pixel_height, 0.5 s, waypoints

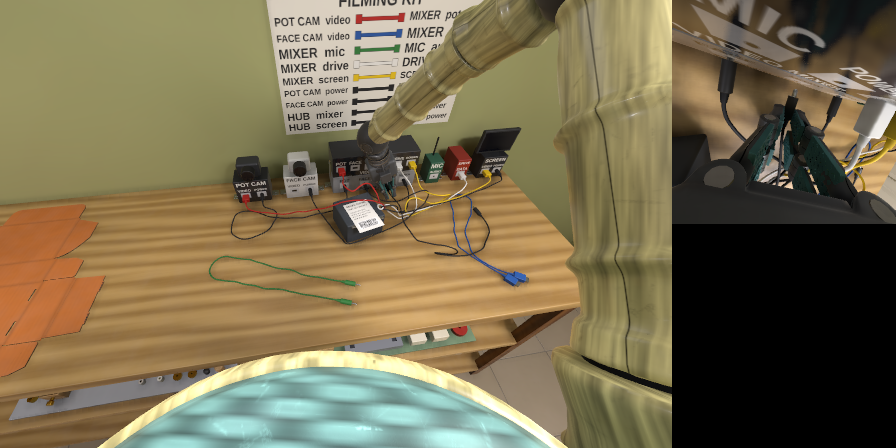R 172 595 685, 33 93 17, 93 -35 14, 12. Base. Head 3 48. Camera 640, 0 75 67, 100 0 0

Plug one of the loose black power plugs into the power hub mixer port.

R386187045500500500488 B500500500
